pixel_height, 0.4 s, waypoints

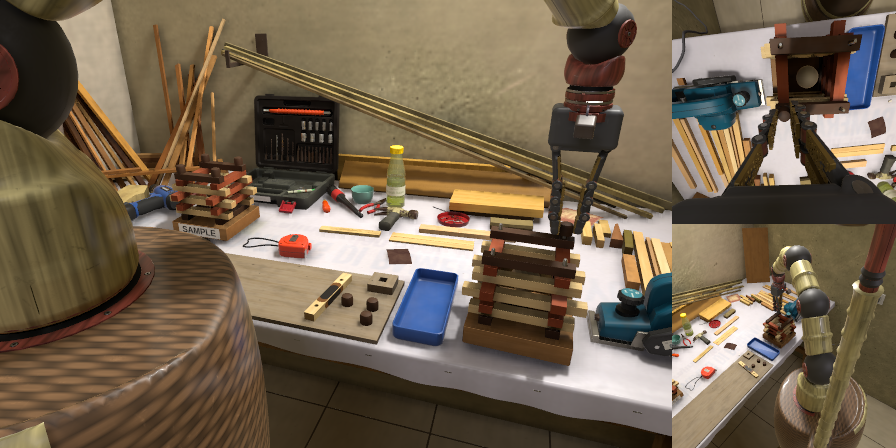R 362 311 708, 0 100 0, -92 0 40, 20. Base. Camera 503, -1 40 92, 100 3 0

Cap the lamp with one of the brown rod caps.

R566223185500500500480 B500500500
